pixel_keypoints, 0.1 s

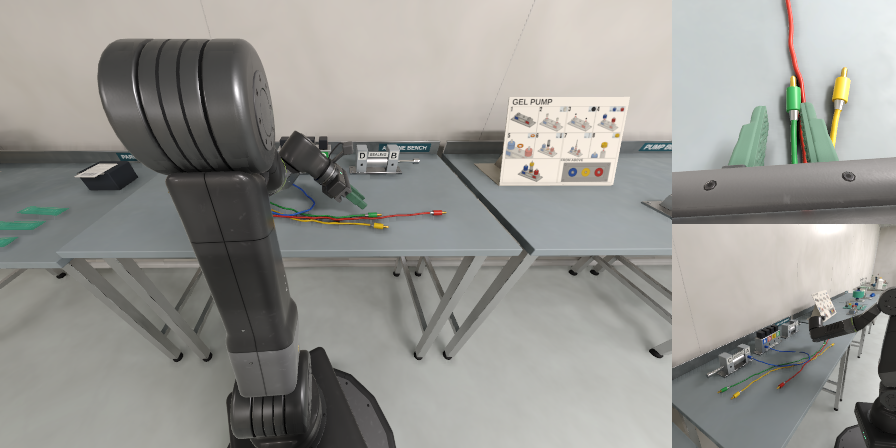R 73 -67 654, 72 49 49, 9 63 -77, 27. Base. Camera 416, 0 -77 -63

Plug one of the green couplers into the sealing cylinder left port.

R496432502525462495528475495 B500500500
